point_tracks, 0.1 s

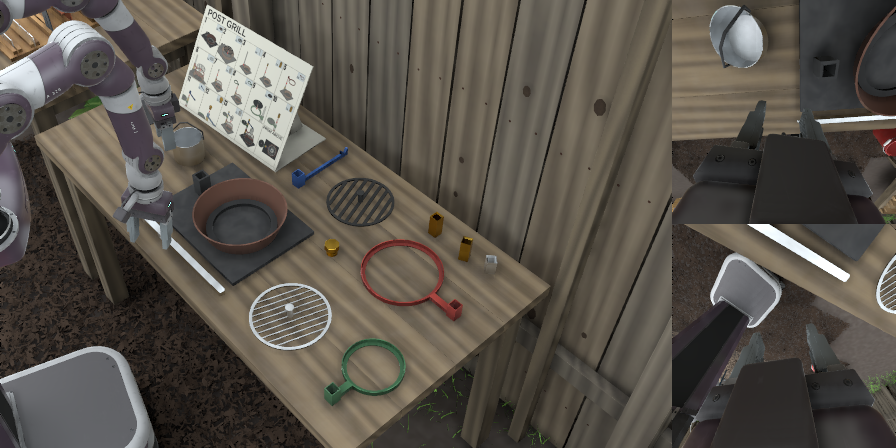R -399 30 1691, -9 74 66, 97 20 -10, 62. L -422 -213 1950, 0 69 73, 44 65 -62, 50. Base. Camera 1427, 0 -69 -73
0: (145.8, 193.9, 1.612)
1: (131.6, 232.8, 1.695)
2: (167.8, 240.7, 1.687)
10: (156.8, 98.2, 1.863)
11: (169.2, 145.4, 1.928)
12: (160.7, 128.9, 1.972)
base: (0.000, 0.000, 0.000)

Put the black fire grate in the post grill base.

0: (145.5, 189.6, 1.642)
1: (131.9, 230.4, 1.720)
2: (167.0, 233.9, 1.721)
10: (156.8, 98.2, 1.863)
11: (169.2, 145.3, 1.929)
12: (160.6, 128.9, 1.972)
